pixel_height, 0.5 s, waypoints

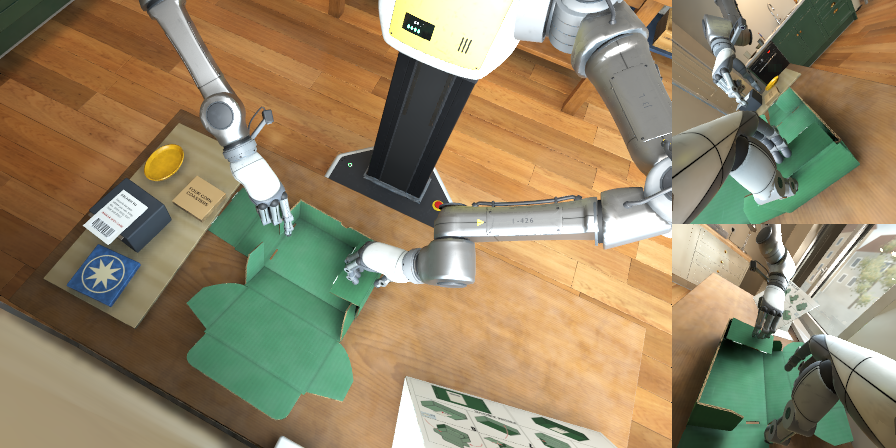R -55 842 452, 12 98 -19, 56 -22 -80, 57, tips 10 0 134, 16 100 135, 7 47 80, -11 43 71. L 148 899 346, -14 99 -9, 86 7 -50, 30, tips 14 -26 134, 24 -72 135, 6 -72 135, -11 -69 131. Base. Camera 989, 8 88 46, 100 -9 0

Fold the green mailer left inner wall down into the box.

R269222137488488512490t502507499i500492497m499500499r500500500 L367275086500500499485t501494499i500501500m500500500r500500500 B500500500
